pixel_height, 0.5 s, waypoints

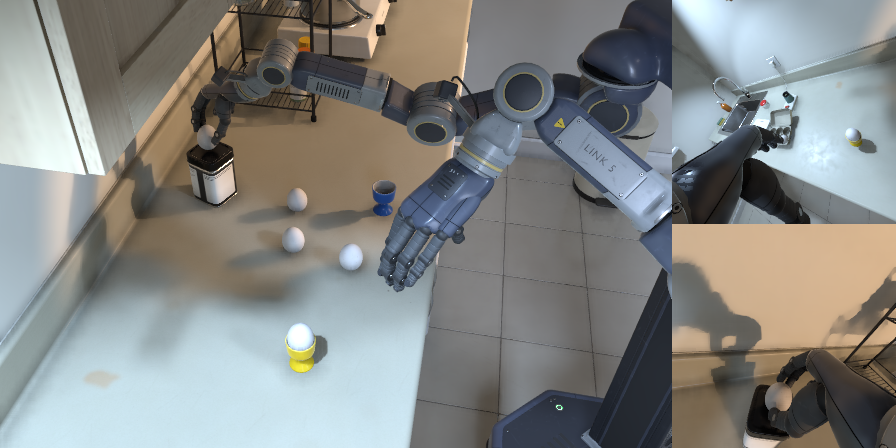R -258 792 1166, -33 93 -17, -67 -10 74, 35, tips 15 21 124, 24 71 125, 6 72 125, -10 42 58, -22 41 53. L 114 622 640, 0 100 0, 84 0 55, 96, tips 15 12 123, 21 -106 124, 4 -106 125, -13 -107 122, -28 -104 102. Camera 952, 0 67 75, 100 0 0

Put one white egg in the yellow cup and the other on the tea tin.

R207132157500500498485t500506499i500497499m500497500r500500500l500500500 L422252330500500500500
